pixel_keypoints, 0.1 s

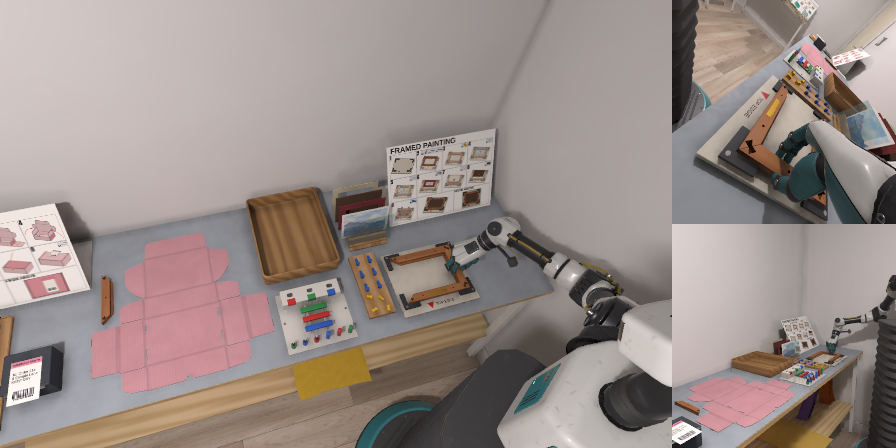R 415 155 1461, -9 55 83, -96 19 -22, 20, tips 15 28 124, 23 62 125, 6 63 125, -10 43 56, -22 42 51. Base. Camera 1292, 6 -57 -82

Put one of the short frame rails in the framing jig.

R632540500626564501614569500t500497500i500504500m500504500r500500500l500500500 B500500500
